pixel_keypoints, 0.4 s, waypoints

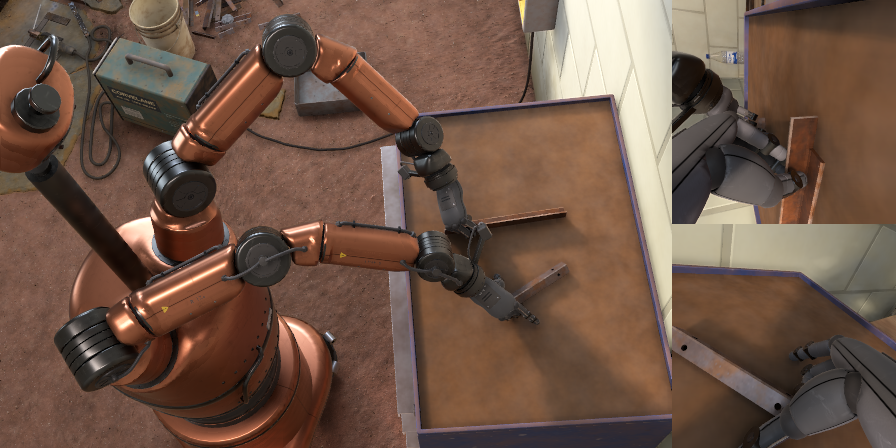R 340 143 1589, 54 11 84, 56 70 -45, 70, tips 15 -17 99, 14 95 101, 5 36 62, -8 34 55. L 265 8 1656, 66 41 63, 5 -86 50, 0, tips 12 -32 104, 18 -43 106, 3 -43 104, -11 -39 102. Camera 1518, -13 -45 -88

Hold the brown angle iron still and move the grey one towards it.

R653609498665591496689634501t495510505i499486504m500500500r500500502 L599468504633500504633513504t504490497i499507497m500501499r500501500
